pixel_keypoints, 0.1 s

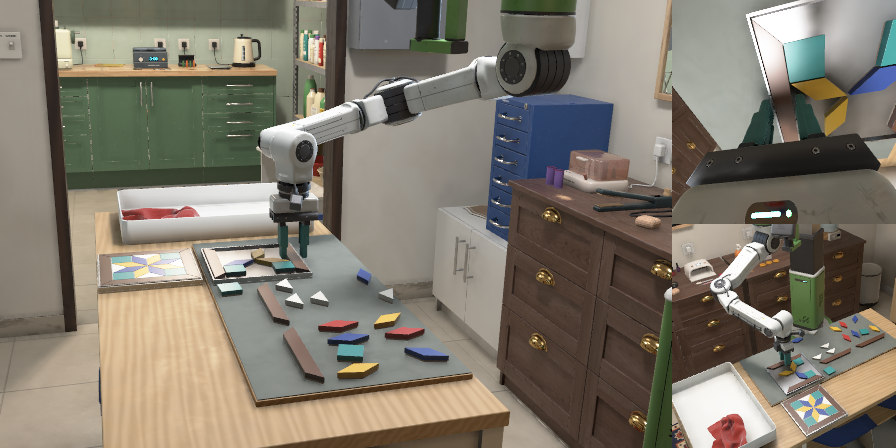R -91 59 1659, -3 96 28, -96 6 -28, 33. Base. Camera 565, 2 -96 -28

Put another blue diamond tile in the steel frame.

R457457499470536500443539499 B500500500
